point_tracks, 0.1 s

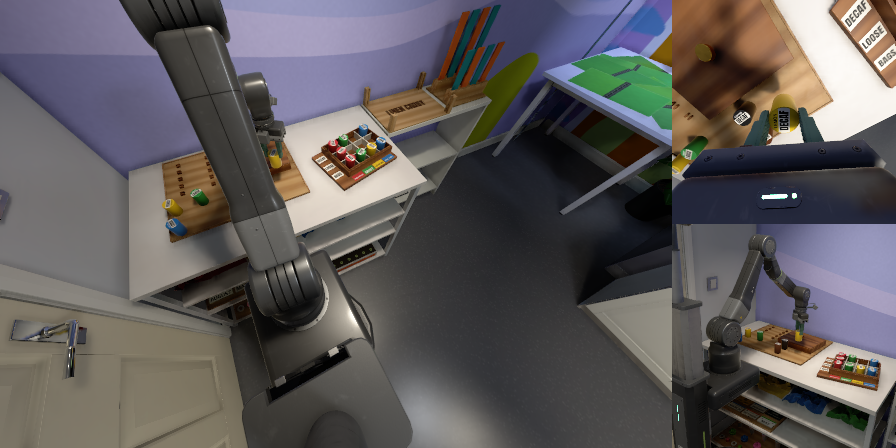R -225 -254 808, -1 51 86, 99 10 -6, 40. Base. Camera 720, 0 -51 -86
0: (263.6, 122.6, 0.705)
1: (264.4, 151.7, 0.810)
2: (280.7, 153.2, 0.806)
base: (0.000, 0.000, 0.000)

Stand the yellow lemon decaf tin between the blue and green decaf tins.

0: (279.0, 116.4, 0.722)
1: (279.3, 145.8, 0.827)
2: (292.8, 146.9, 0.824)
